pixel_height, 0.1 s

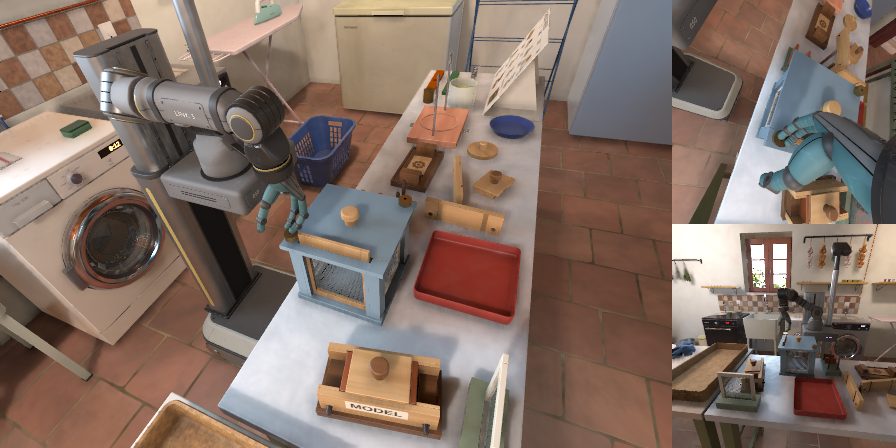R -150 428 475, -42 85 -33, 66 53 53, 51, tips 12 8 105, 20 71 105, 5 71 105. Base. Camera 659, -7 67 74, 100 10 0

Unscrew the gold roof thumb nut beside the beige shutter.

R274220231500583500499t500499500i500500500m500500500 B500500500
